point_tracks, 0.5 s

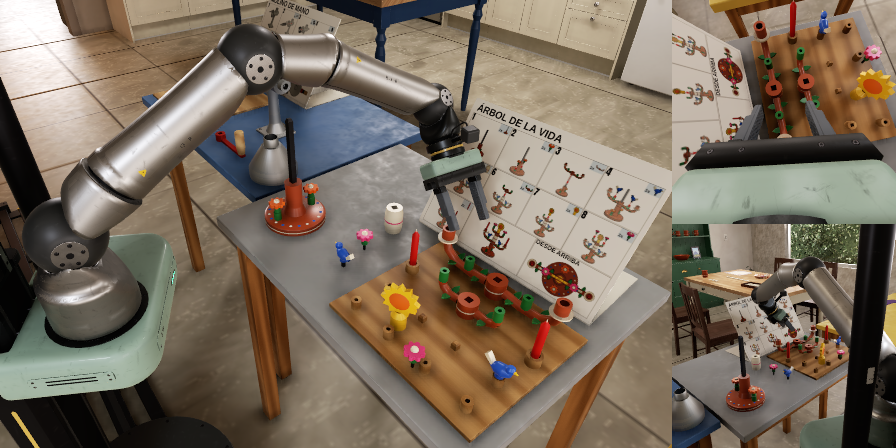R 247 -10 949, 31 95 2, -88 29 -38, 61. Base. Camera 1514, -1 -80 -60
0: (447.8, 156.4, 0.946)
1: (483.7, 211.6, 0.964)
2: (450.0, 224.1, 0.933)
base: (0.000, 0.000, 0.000)

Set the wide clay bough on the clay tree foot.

0: (476.2, 199.5, 0.932)
1: (514.6, 250.7, 0.957)
2: (486.5, 268.3, 0.919)
